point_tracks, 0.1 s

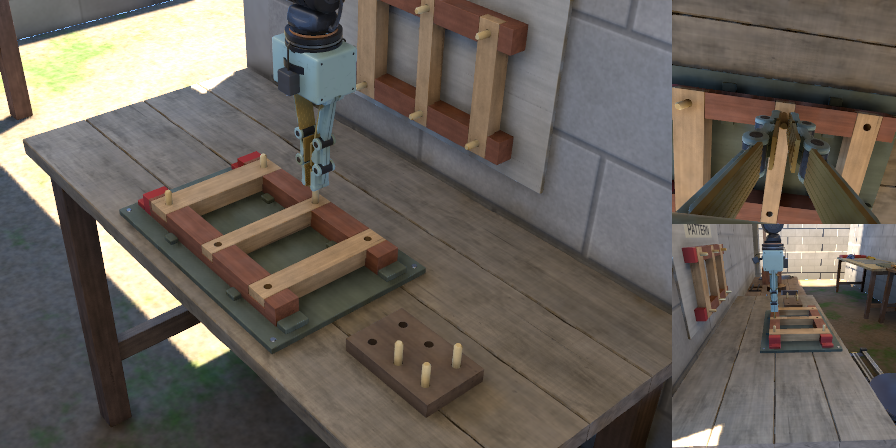R -35 -85 1511, 0 82 57, 63 44 -64, 10. Camera 1693, 0 -82 -57
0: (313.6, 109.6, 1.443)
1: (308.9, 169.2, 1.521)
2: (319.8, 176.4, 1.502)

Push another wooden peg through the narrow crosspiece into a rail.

0: (313.5, 116.8, 1.451)
1: (310.8, 176.9, 1.525)
2: (318.0, 181.7, 1.512)
